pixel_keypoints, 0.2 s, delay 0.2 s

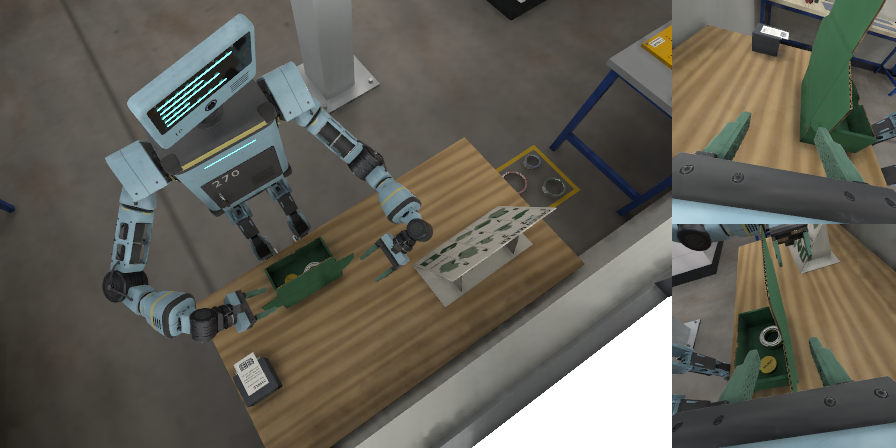R -215 240 1207, 74 -20 64, 51 79 -34, 60. L 119 148 1301, -72 61 32, -51 -79 34, 79. Base. Camera 1435, -7 -37 -93

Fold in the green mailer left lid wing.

R411621529439587527450619527 L556534500523551497535580502 B500500500
